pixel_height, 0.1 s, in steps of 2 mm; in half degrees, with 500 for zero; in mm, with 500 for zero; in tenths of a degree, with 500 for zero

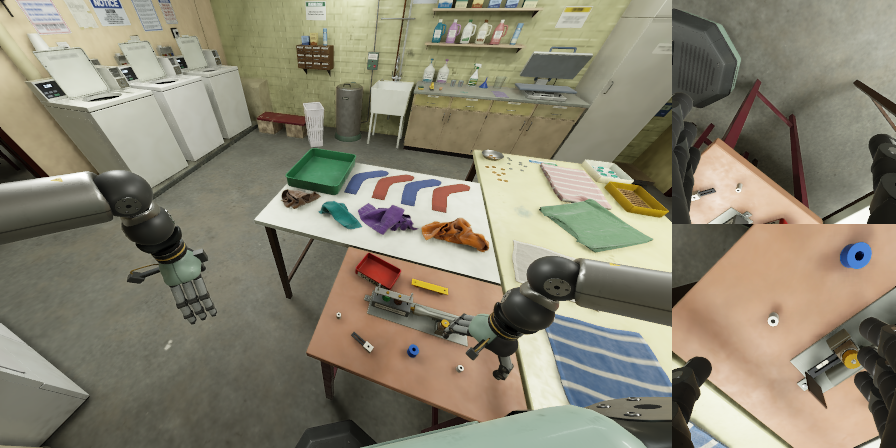R 357 638 200, -1 100 1, -58 -1 81, 112, tips 0 -66 145, 23 63 147, 0 64 147, -23 64 147. L -351 524 309, 0 100 1, -41 -1 91, 126, tips 0 76 145, 23 -74 147, 0 -74 147, -23 -74 147. Base. Camera 1656, 0 69 73, 100 0 0

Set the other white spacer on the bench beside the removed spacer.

R472350505501482500483t500508500i500490500m500489500r500489500 L200288566 B500500500
